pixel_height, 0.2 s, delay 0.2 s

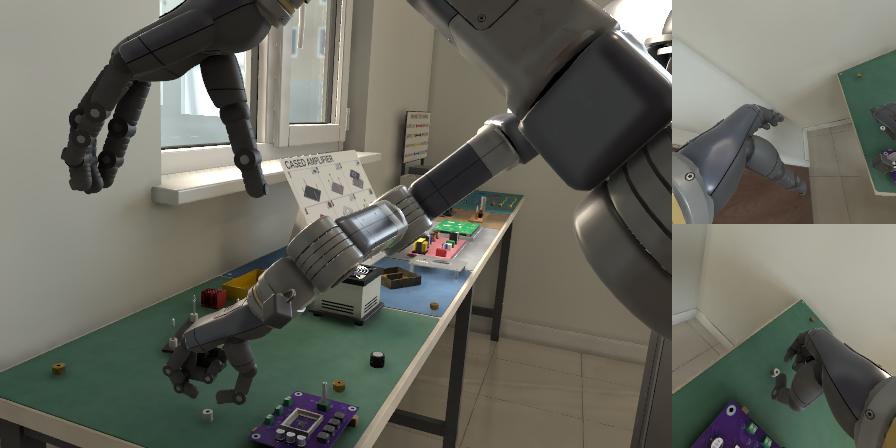R -137 363 628, -10 100 2, -99 -10 12, 10, tips 18 29 106, 18 65 108, 6 44 74, -10 40 66, -21 39 59. L -116 60 420, 0 100 0, 100 0 -2, 96, tips 15 12 123, 21 -106 124, 4 -106 125, -13 -107 122, -28 -104 102. Base. Camera 386, 1 21 98, 100 -5 0

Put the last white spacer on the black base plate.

R206405017500500500501t500500500i500500499m500500500l500500500 L177176327 B500500500
